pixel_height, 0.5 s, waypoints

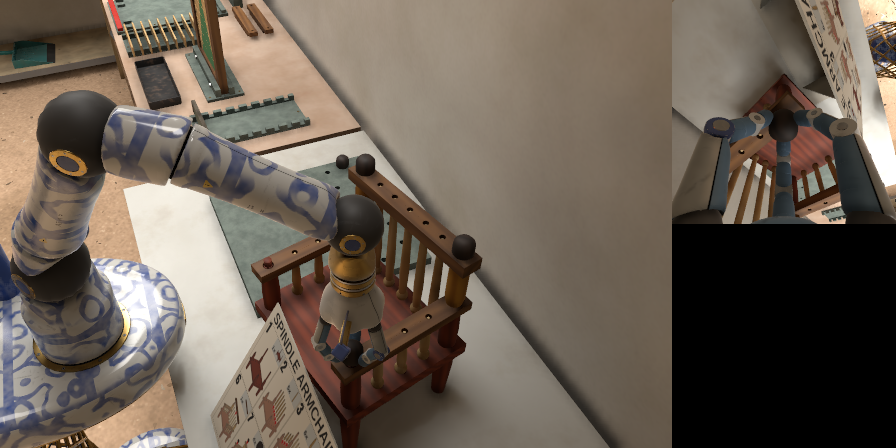R 18 771 555, 0 100 -1, -76 0 65, 28, tips 0 -23 146, 19 10 146, -20 11 146. Base. Camera 1064, 0 68 73, 100 1 0

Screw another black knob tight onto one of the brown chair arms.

R350350289500500500485t500509496i489492495m511494496 B500500500
